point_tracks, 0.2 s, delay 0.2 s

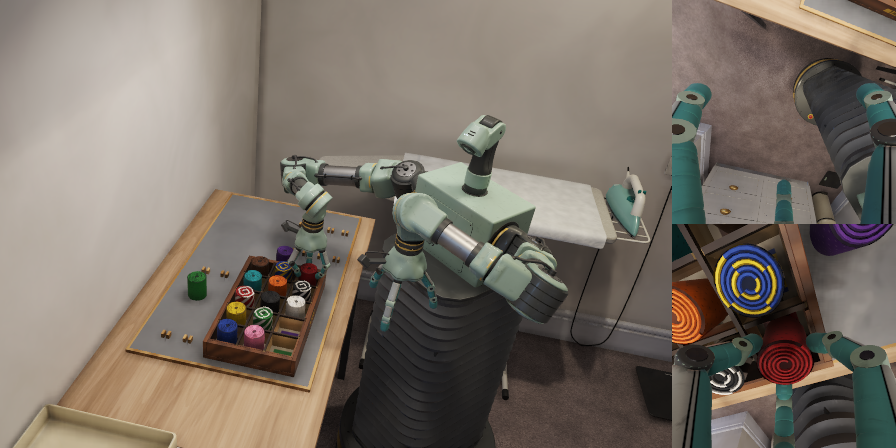R -81 135 1840, -10 84 54, 87 -19 45, 49, tips 0 -32 146, 28 16 146, -28 16 146. L 136 175 1393, -10 84 54, -59 -48 64, 142, tips 0 82 147, 71 -41 147, -71 -41 147. Base. Camera 2014, 10 -83 -54
0: (310.7, 235.2, 1.776)
1: (296.9, 271.7, 1.825)
2: (317.8, 266.5, 1.856)
3: (0.000, -0.032, 0.146)
4: (0.028, 0.016, 0.146)
5: (-0.028, 0.016, 0.146)
10: (404.9, 258.4, 1.328)
11: (373.1, 282.2, 1.445)
12: (421.3, 323.6, 1.341)
13: (0.000, 0.082, 0.147)
14: (0.071, -0.041, 0.147)
15: (-0.071, -0.041, 0.147)
base: (0.000, 0.000, 0.000)

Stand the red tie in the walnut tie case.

0: (310.5, 238.0, 1.781)
1: (297.0, 274.2, 1.831)
2: (317.3, 269.2, 1.861)
3: (0.000, -0.033, 0.146)
4: (0.029, 0.016, 0.146)
5: (-0.029, 0.016, 0.146)
10: (405.1, 258.4, 1.328)
11: (373.3, 282.2, 1.445)
12: (421.4, 323.6, 1.341)
